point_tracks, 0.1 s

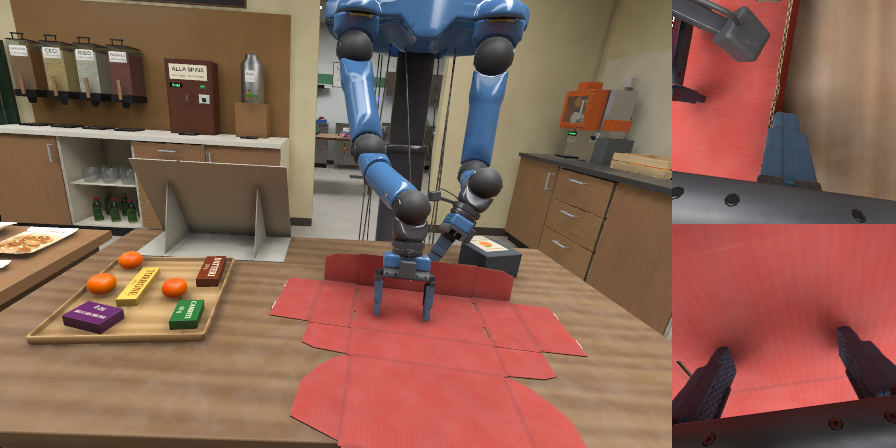R 141 187 745, -9 99 7, 99 9 -10, 94. L 238 88 854, -54 83 10, 11 -4 99, 0. Base. Camera 424, 6 -95 -32
0: (406.0, 254.7, 0.737)
1: (373.9, 306.6, 0.751)
2: (427.2, 312.9, 0.739)
10: (459.5, 218.0, 0.842)
11: (430.7, 257.9, 0.864)
12: (432.0, 259.1, 0.844)
base: (0.000, 0.000, 0.000)

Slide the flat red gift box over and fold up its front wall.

0: (404.7, 260.2, 0.743)
1: (372.9, 311.2, 0.758)
2: (425.7, 317.5, 0.747)
10: (459.2, 225.3, 0.838)
11: (431.4, 266.5, 0.844)
12: (432.9, 266.6, 0.824)
